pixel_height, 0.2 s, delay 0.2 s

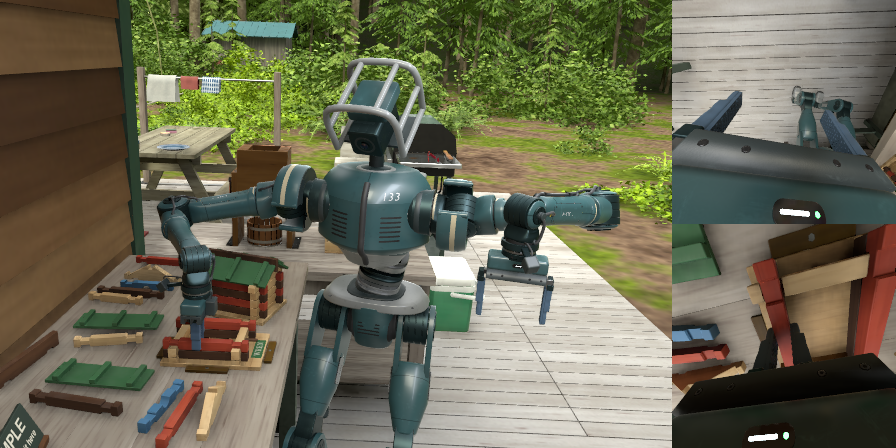R -302 669 1226, -1 100 0, 3 0 100, 18. L 364 484 1048, 0 100 0, -96 0 28, 110. Base. Camera 722, 1 29 96, 100 -4 0

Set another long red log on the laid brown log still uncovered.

R197341052501500500519 L509312238 B500500500
